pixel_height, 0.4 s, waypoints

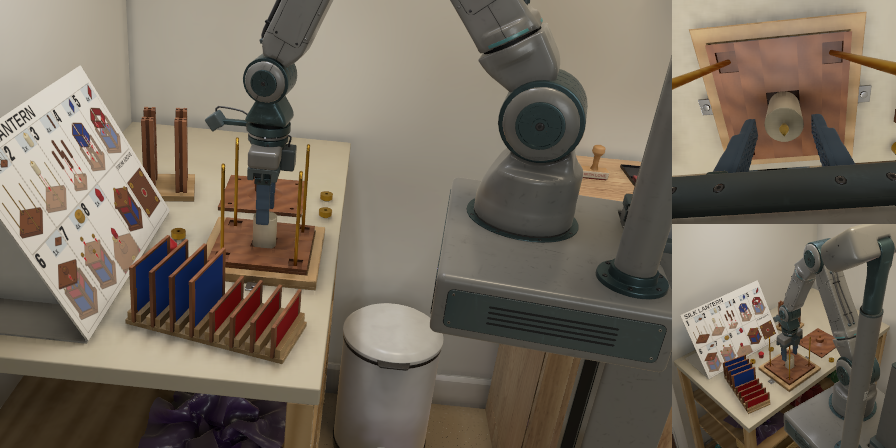R -75 531 1114, 0 100 0, 6 0 100, 53. Base. Camera 619, 4 44 90, 100 -8 0

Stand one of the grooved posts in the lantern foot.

R256145189500497500497 B500500500
